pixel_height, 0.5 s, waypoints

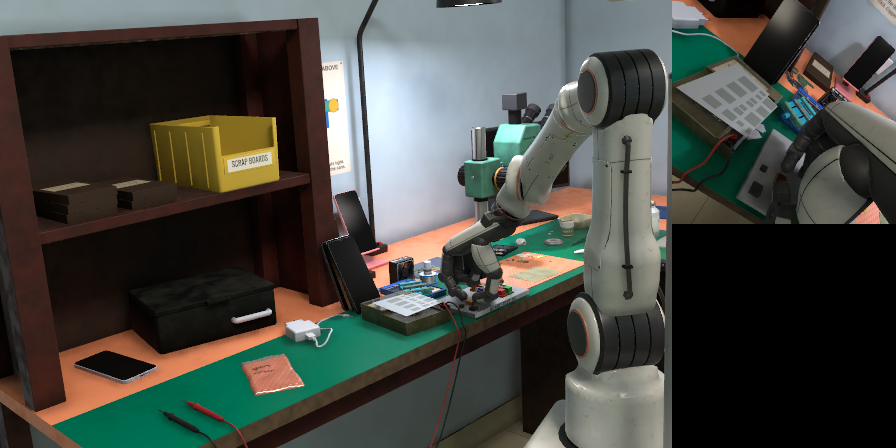R 234 545 1578, 1 100 -1, -69 1 73, 3, tips 25 49 155, 26 85 157, 8 62 105, -14 57 94, -31 56 84. Camera 560, -2 22 97, 100 8 0

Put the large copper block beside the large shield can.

R470301015500500500497t500504498i500494499m500500500l500500500
